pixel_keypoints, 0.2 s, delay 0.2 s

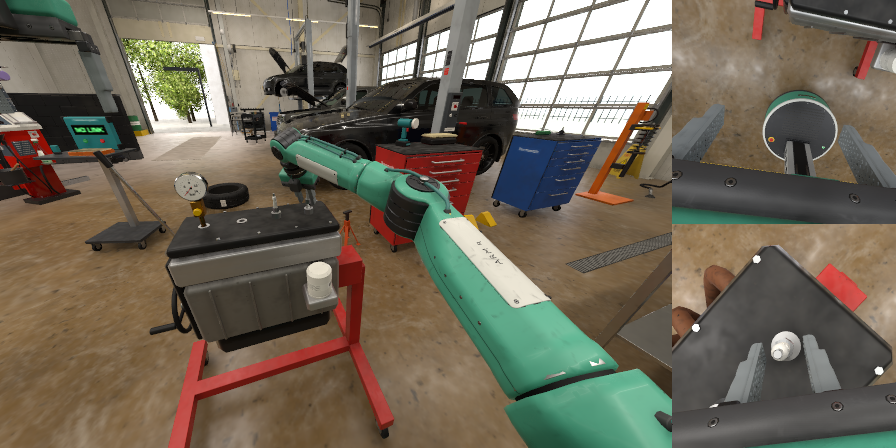R -98 -84 759, 14 61 78, 94 15 -29, 37. L -401 -172 321, 0 88 47, 95 -15 28, 110. Camera 336, 0 -88 -47

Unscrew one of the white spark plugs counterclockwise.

R457420512468461499472463508 L163150500277320500160320500
